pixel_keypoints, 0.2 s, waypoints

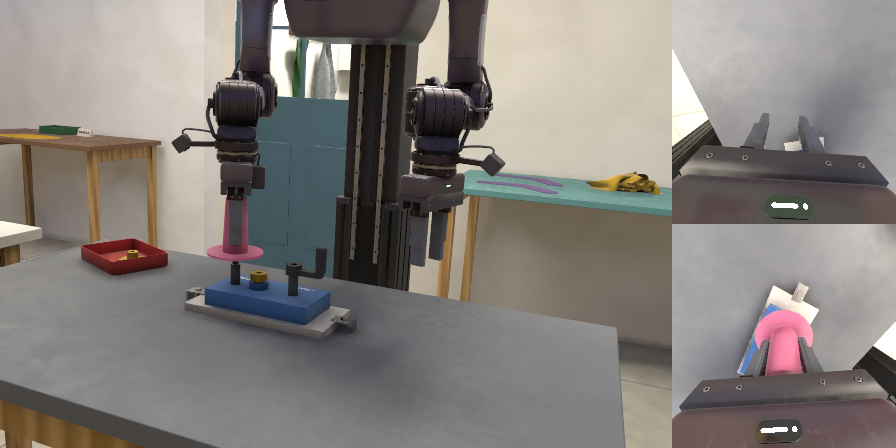R -164 16 1003, -5 98 21, -14 -21 97, 39. L 136 45 912, -5 98 21, -63 13 -77, 42. Base. Camera 362, 5 -98 -21

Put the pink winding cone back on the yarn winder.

R401405500399519505400509495 L596425500
